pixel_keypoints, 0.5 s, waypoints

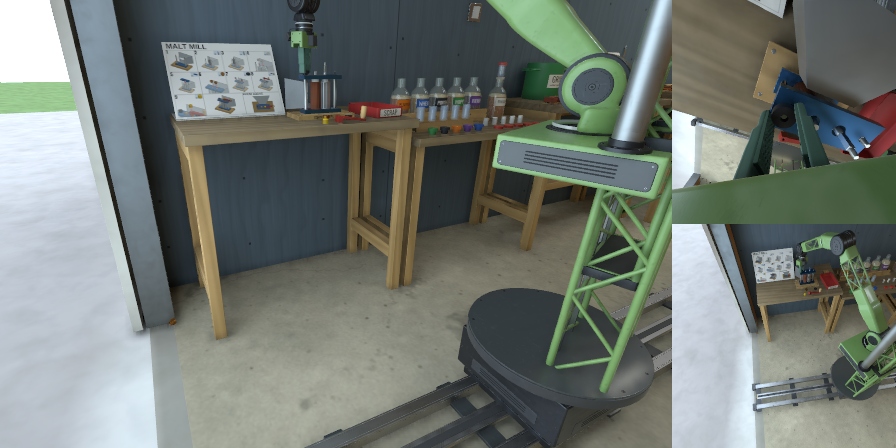R -116 -567 1435, -1 92 40, 45 -35 82, 27. Base. Camera 1018, 1 -92 -40

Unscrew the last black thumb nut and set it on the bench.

R468222500469275507468274493 B500500500
